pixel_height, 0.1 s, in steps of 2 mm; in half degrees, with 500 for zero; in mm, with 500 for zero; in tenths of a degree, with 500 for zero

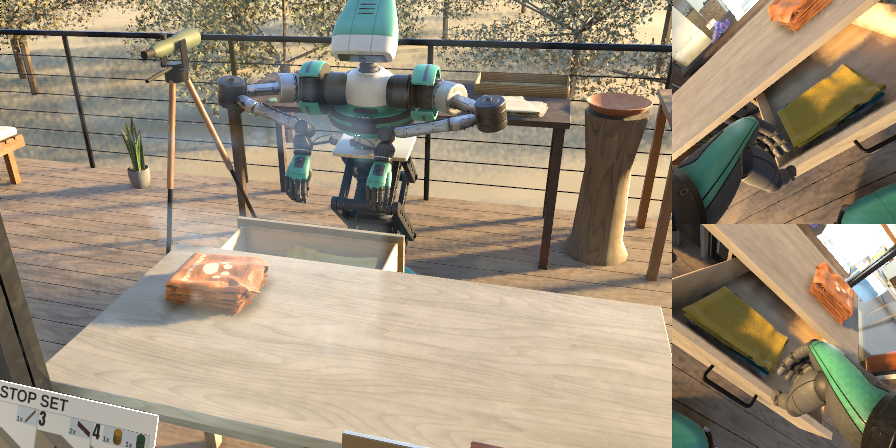R -134 862 1942, 1 99 13, -25 13 -96, 22, tips 15 28 124, 21 65 125, 4 65 125, -13 65 121, -28 68 109. L 92 867 1876, 0 99 16, 29 -15 94, 21, tips 15 -29 124, 21 -65 125, 4 -65 125, -12 -66 122, -27 -67 110. Base. Camera 1733, -2 45 89, 100 4 0

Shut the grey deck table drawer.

R304196434500500500499t500500500i500501500m500500501l501500500 L373203432500500500501t500500499i500499500m500500500r500500500l500501499 B461500500
